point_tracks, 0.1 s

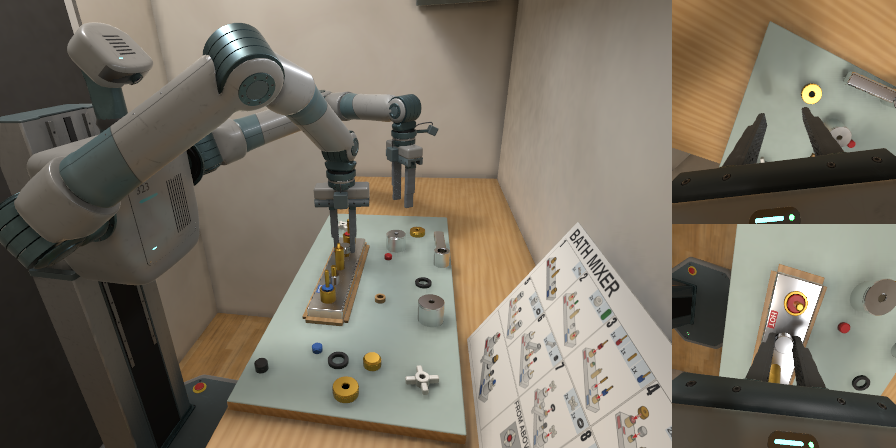R 22 58 1022, 5 90 42, 99 -1 -10, 29. L 195 -72 1186, 5 91 42, 35 38 -86, 60. Base. Camera 556, -5 -91 -42
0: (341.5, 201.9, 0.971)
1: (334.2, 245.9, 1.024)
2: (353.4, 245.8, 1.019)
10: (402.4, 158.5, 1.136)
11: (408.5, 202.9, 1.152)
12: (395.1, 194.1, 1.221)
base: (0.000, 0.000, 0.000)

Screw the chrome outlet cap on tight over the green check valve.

0: (341.1, 201.4, 0.971)
1: (336.4, 244.9, 1.027)
2: (351.2, 246.2, 1.016)
10: (402.3, 158.4, 1.136)
11: (408.4, 202.8, 1.152)
12: (395.0, 194.0, 1.220)
